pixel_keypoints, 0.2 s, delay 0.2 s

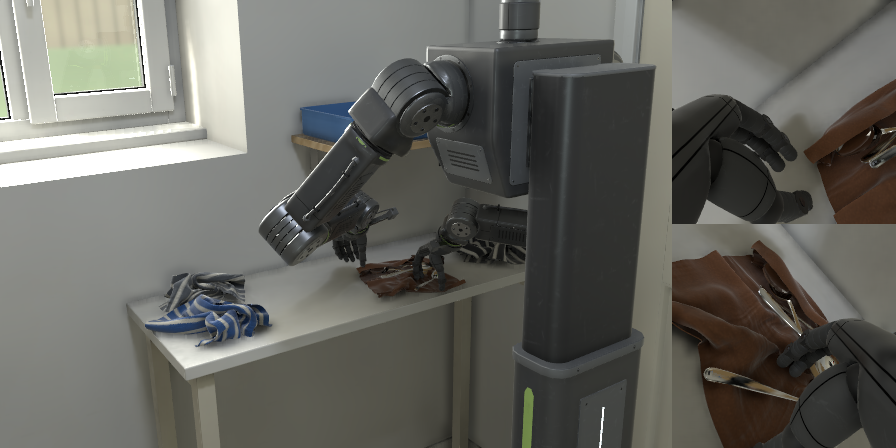R 216 130 1666, 3 94 35, -53 -28 80, 67, tips 13 -3 104, 20 77 105, 5 77 105, -8 34 55, -18 33 50. L 53 81 1677, 19 88 44, 38 35 -86, 25, tips 12 -20 105, 18 -58 105, 4 -58 106, -11 -59 102, -23 -60 92. Base. Camera 1420, -3 -96 -29

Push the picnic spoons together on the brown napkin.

R593512500603593502581575498t501503501i500501500m500501500r500500500l500500500 L513482500527557498517544502t500500500i500500500m500500500r500500500l500500500 B500500500
